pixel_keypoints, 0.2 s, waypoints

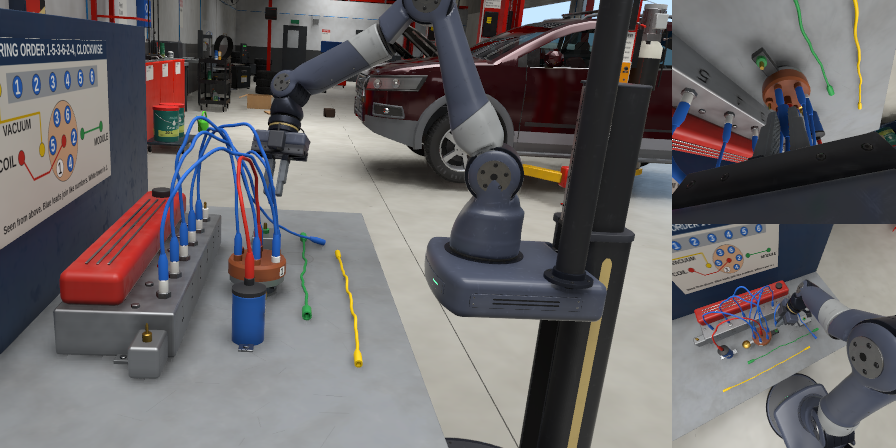R -129 -71 1275, -14 97 -21, 98 11 -18, 14. Base. Camera 1293, 6 -96 -27

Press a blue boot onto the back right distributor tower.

R428379496417459487428461491 B500500500
